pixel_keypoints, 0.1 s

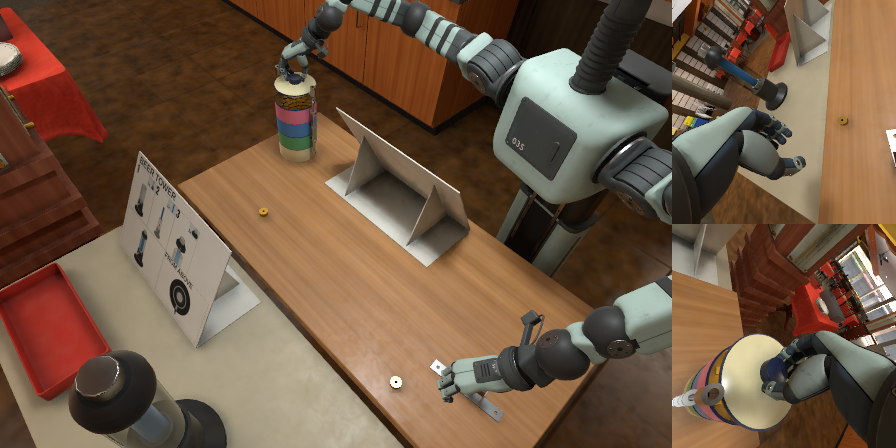R -120 -422 1254, -3 63 77, -99 -13 7, 29, tips 13 16 105, 18 58 106, 3 57 105, -10 51 102. L 219 283 763, -4 63 77, 100 5 1, 31, tips 13 -18 104, 18 -61 105, 3 -60 105, -11 -61 102. Base. Camera 979, 2 -63 -77

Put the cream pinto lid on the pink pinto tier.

R456224503463284504452283503t501517496i499489497m501495498r500500500 L643699500639740500608738500t500500500i500500500m500500500 B500500500
